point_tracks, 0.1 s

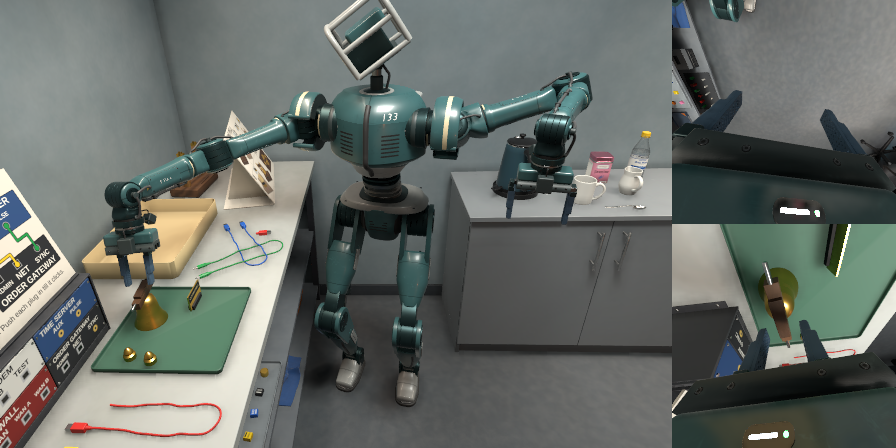R -475 135 1074, 7 97 24, 100 -8 4, 43. L 473 -20 1050, 4 87 49, 95 12 -30, 110. Base. Camera 750, -4 -87 -49
0: (129.4, 231.0, 1.045)
1: (125.1, 280.1, 1.072)
2: (151.6, 277.7, 1.075)
10: (544.7, 167.0, 0.992)
11: (565.7, 217.7, 1.030)
12: (506.1, 211.4, 1.070)
base: (0.000, 0.000, 0.000)

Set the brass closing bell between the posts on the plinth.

0: (129.4, 231.6, 1.047)
1: (125.1, 280.6, 1.074)
2: (151.4, 278.3, 1.076)
